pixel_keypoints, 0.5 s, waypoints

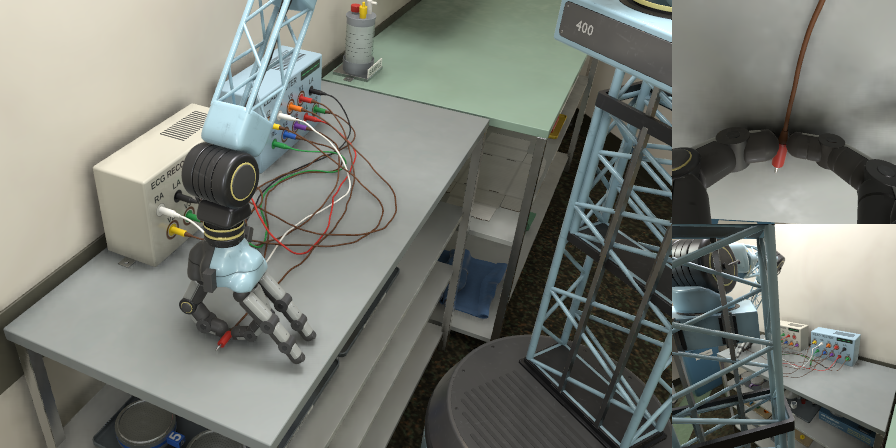R -168 177 1106, -2 89 46, 96 14 -24, 6, tips 0 -17 156, 30 120 161, 0 12 159, -30 122 159. Base. Camera 790, 4 -82 -57

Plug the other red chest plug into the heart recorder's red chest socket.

R390555491389651490401654491t500503499i500495504m500494498r500493505 B500500500
